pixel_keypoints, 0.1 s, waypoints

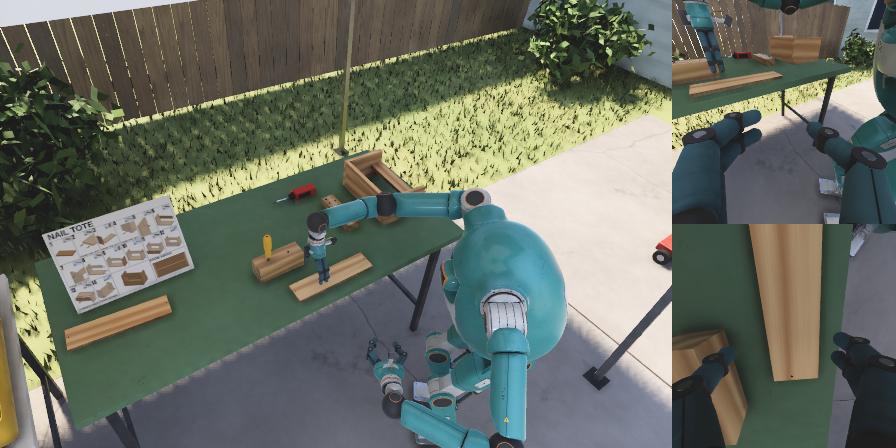R -78 167 1693, -6 74 67, 52 60 -61, 108, tips 0 -63 145, 12 62 147, -12 62 147. L 158 391 1463, -2 -48 88, 100 7 6, 50, tips 0 34 145, 12 -33 146, -12 -33 146. Base. Camera 1359, 5 -73 -68

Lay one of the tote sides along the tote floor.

R480535499470552501489587498t500500501i500500500m500500500 L552721500560680500536678500t500501500i500499500m500500500 B500500500
